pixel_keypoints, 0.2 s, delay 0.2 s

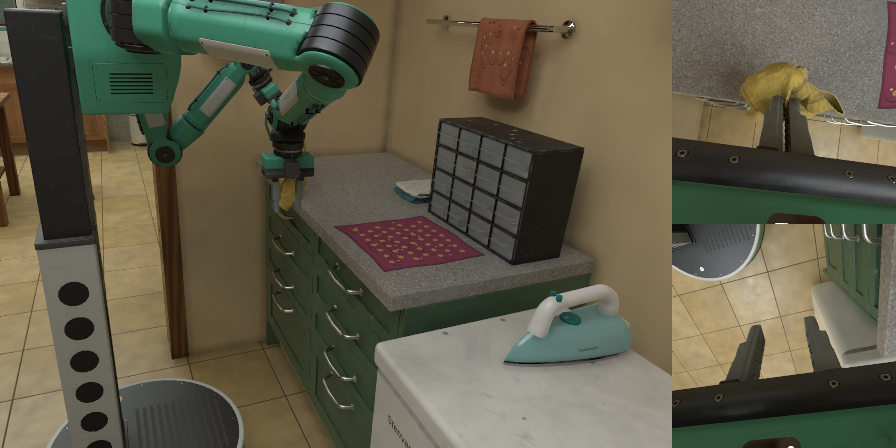R -113 -43 1191, -5 93 37, 94 -8 32, 40. L -157 -333 1610, 49 70 52, 38 37 -85, 4. Base. Camera 1485, 5 -92 -38

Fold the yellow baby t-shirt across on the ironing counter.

R451395500 L444265485468312489467311484 B500500500
